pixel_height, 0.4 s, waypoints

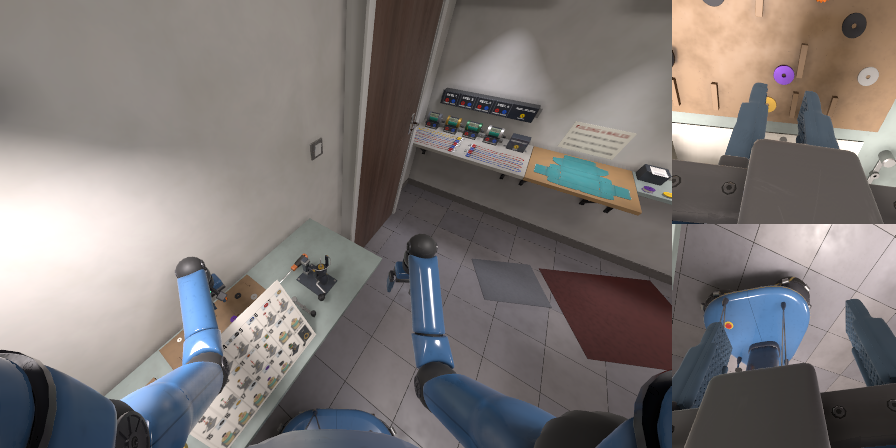R 235 728 392, 0 100 0, 100 0 -2, 94. L -441 828 386, 0 100 0, 64 0 76, 27. Base. Camera 962, 0 72 69, 100 0 0

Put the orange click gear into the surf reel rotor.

R403286233 L213306111500492500500 B500500500
